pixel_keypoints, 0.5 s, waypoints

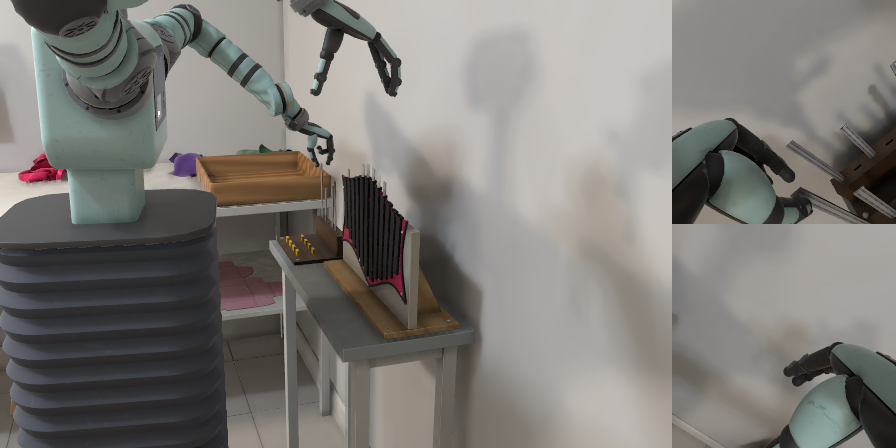R 24 -180 916, 0 96 30, 99 -4 14, 81, tips 13 -10 103, 18 89 104, 3 90 105. L -35 -162 1812, 8 94 33, -92 20 -34, 9, tips 13 -24 104, 13 -54 105, 6 -37 62. Base. Camera 581, 0 -96 -29

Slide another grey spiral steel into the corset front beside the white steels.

R517154500t500500500 L482346502483414503490413502t500498500i500501500m500500500 B500500500
